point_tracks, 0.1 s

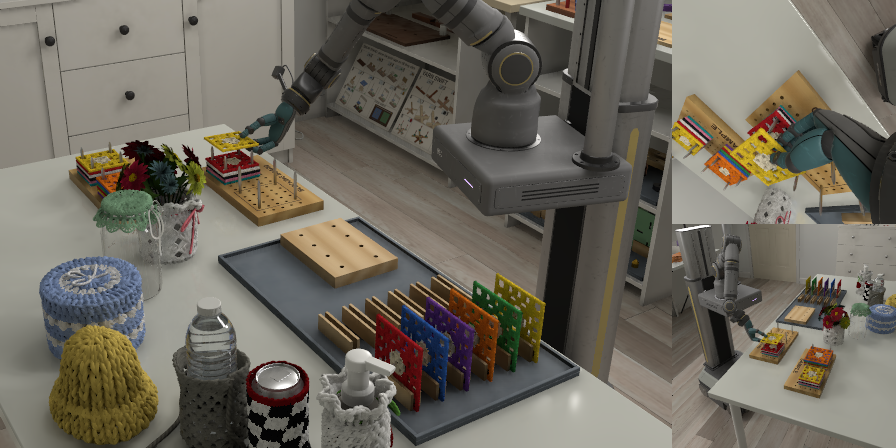R -187 -176 1971, -84 30 -46, 5 87 49, 2, tips 12 32 104, 18 47 106, 4 47 105. Base. Camera 828, 1 -89 -45
0: (294.2, 123.0, 2.026)
1: (243.9, 132.7, 1.966)
2: (244.9, 142.5, 1.977)
3: (0.012, 0.032, 0.104)
4: (0.018, 0.047, 0.106)
5: (0.004, 0.047, 0.105)
base: (0.000, 0.000, 0.000)

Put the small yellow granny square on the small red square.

0: (294.5, 123.4, 2.025)
1: (243.9, 134.3, 1.967)
2: (245.0, 143.2, 1.977)
3: (0.013, 0.040, 0.102)
4: (0.017, 0.042, 0.104)
5: (0.004, 0.044, 0.104)
